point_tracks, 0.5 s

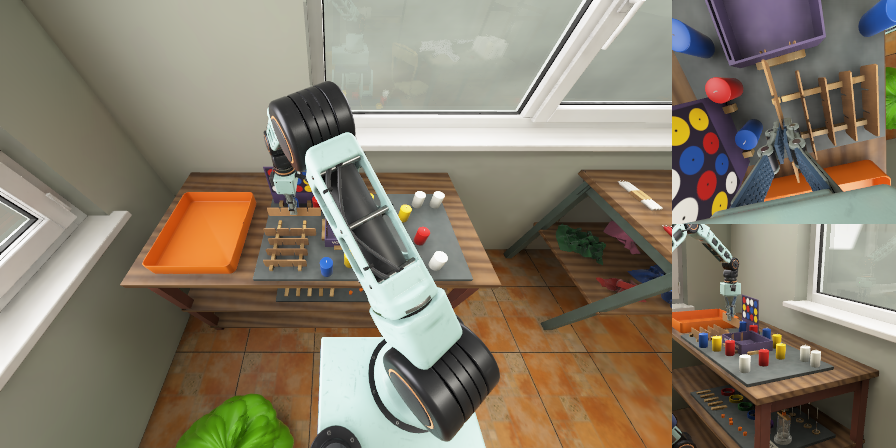R -158 -55 833, -1 62 79, 0 79 -62, 2. Base. Head 0 52. Camera 736, 0 -62 -78
0: (287.4, 184.1, 0.739)
1: (292.9, 206.2, 0.840)
2: (292.2, 210.6, 0.826)
base: (0.000, 0.000, 0.000)
head: (0.000, 0.900)

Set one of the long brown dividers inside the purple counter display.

0: (322.5, 179.7, 0.730)
1: (323.9, 202.9, 0.831)
2: (323.7, 206.9, 0.818)
